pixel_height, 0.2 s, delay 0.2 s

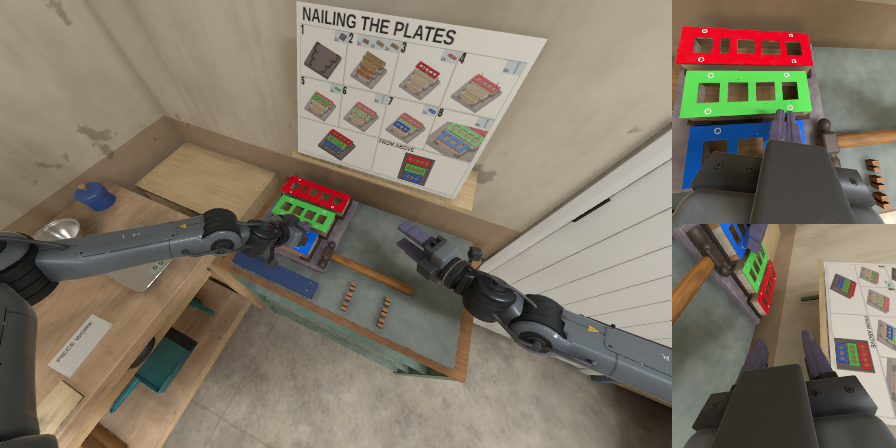R 169 496 276, -56 26 78, -15 -96 21, 50. L -93 608 372, 43 70 57, 80 0 -60, 2. Base. Head 8 58. Camera 728, 0 85 53, 100 0 0

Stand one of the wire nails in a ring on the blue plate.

R404235231 L304227114500500500498
